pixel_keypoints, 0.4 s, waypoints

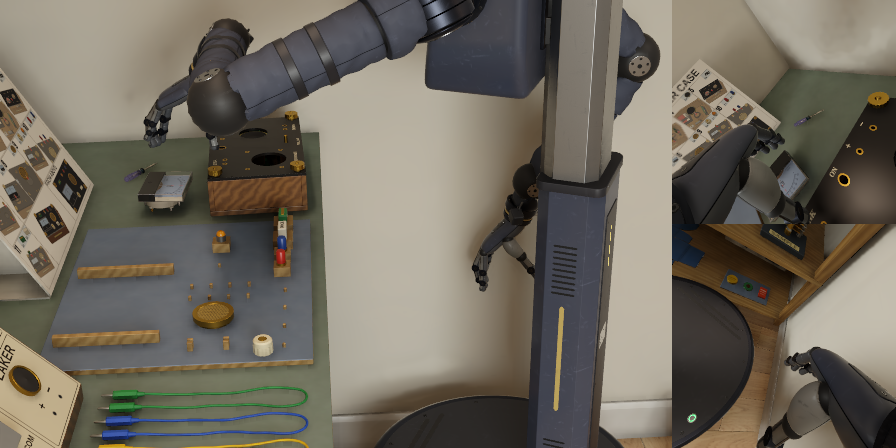R 357 115 2305, 35 89 31, -88 19 44, 96, tips 15 -12 123, 21 106 124, 4 106 125, -13 107 122, -28 104 102. L -266 -150 1996, 3 90 44, 94 13 -33, 93, tips 15 7 124, 21 -101 126, 5 -100 125, -13 -101 122, -28 -100 104. Base. Camera 1658, -4 -90 -44

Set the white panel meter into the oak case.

R653505500t500500500i500500500r500500500 L323294486360390493301391480t500499500i500500500m500500500l500500500 B500500500
